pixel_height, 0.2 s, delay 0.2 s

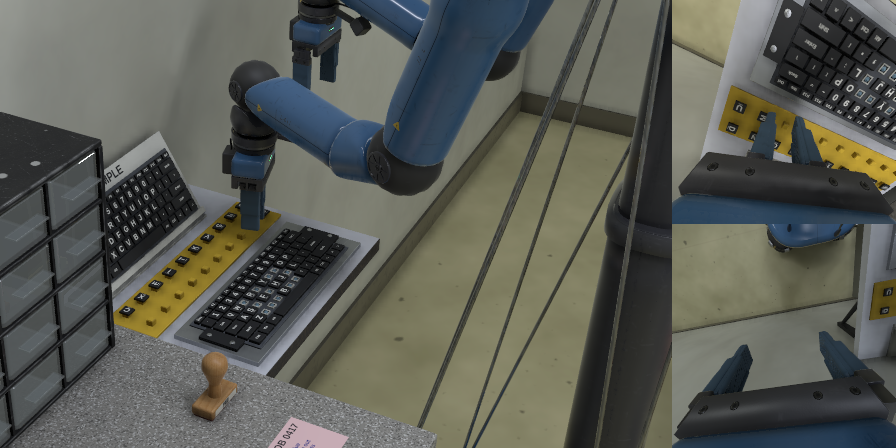R 5 806 1782, 0 100 0, -42 0 -91, 94. L -84 909 1502, 0 100 0, -15 0 -99, 25. Base. Camera 952, 3 52 85, 100 -5 0

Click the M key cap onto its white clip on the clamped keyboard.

R314084146 L251208040500531500500 B500500500
